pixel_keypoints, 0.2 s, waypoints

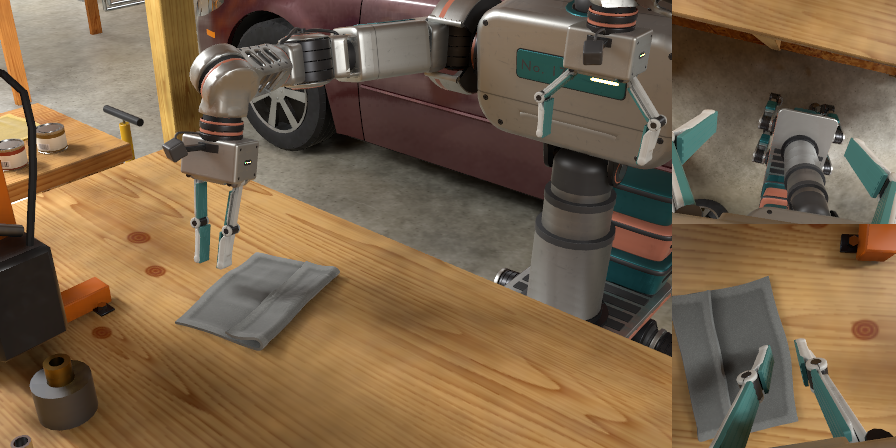R -187 44 1155, -10 96 26, -89 -21 41, 29. L 375 -111 1115, 2 88 48, -74 -32 60, 144. Camera 1552, -2 -88 -48

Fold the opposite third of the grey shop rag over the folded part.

R389460519 L765268500
